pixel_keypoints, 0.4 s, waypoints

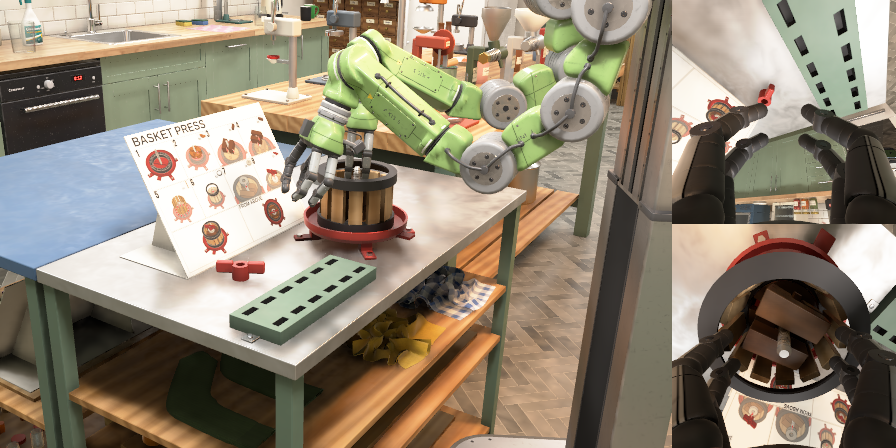R 47 -124 1648, -9 93 35, -4 35 -94, 106, tips 18 -60 147, 18 61 147, -18 60 147, -18 -59 148. L -69 -59 1419, -40 91 15, 43 33 -84, 34, tips 19 25 146, 18 -25 146, -18 -25 147, -18 25 147. Base. Camera 630, 2 -93 -36

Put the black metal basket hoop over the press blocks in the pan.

R525343503520409508519436497t503481494i500529489m500540482r500462483 L488365500469457502459446498t500500500i500500500m500500500r500500500 B500500500
